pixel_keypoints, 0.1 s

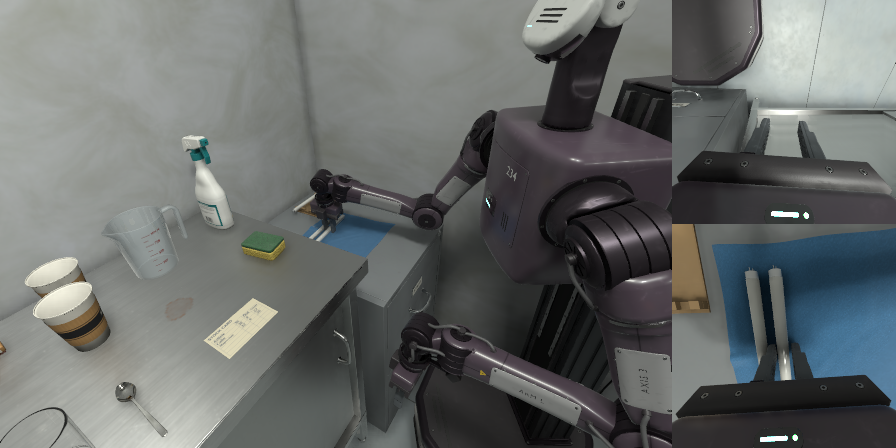R -23 16 1230, 11 76 64, 85 26 -45, 21. L 160 409 784, -8 87 49, -59 35 -73, 40. Base. Camera 1401, -9 -84 -54

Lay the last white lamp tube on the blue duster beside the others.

R489463495487498498498504493 L575703500 B500500500
